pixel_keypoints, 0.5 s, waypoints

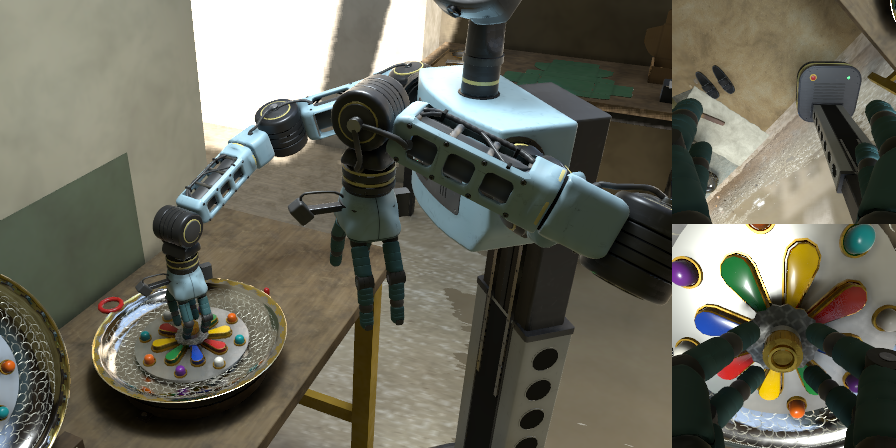R -286 195 1282, -1 87 50, -55 -42 72, 32, tips 19 -24 131, 19 23 131, -19 23 131, -19 -23 131. L 35 73 797, -1 86 50, -27 -49 83, 112, tips 19 66 131, 19 -66 131, -19 -66 131, -19 66 131. Base. Camera 919, 1 -87 -50

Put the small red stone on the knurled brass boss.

R347560495360647493348625497t499499500i500502500m500502500r500498500 L531458500512545500545635500 B500500500
